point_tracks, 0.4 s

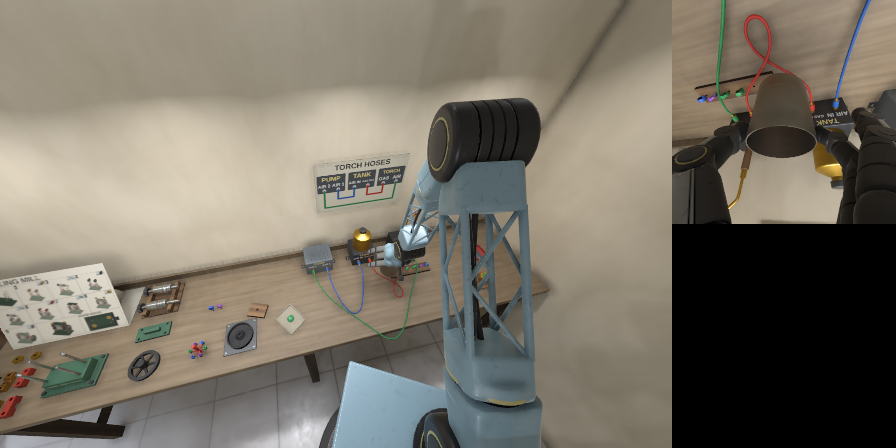R 252 161 1020, 2 29 96, -100 -4 3, 84, tips 0 -58 176, 30 97 176, 0 49 178, -30 96 176. Base. Head 15 45. Camera 1814, 0 -71 -71
0: (396.7, 254.0, 0.905)
1: (401.8, 258.8, 1.018)
2: (378.9, 257.8, 1.022)
3: (0.000, -0.058, 0.176)
4: (0.030, 0.097, 0.176)
5: (0.000, 0.049, 0.178)
6: (-0.030, 0.096, 0.176)
base: (0.000, 0.000, 0.000)
head: (0.268, 0.784)

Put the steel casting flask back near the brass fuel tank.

0: (374.5, 260.7, 0.888)
1: (380.1, 264.4, 1.003)
2: (360.1, 264.4, 1.003)
3: (0.000, -0.048, 0.176)
4: (0.030, 0.096, 0.176)
5: (0.000, 0.034, 0.177)
6: (-0.030, 0.095, 0.176)
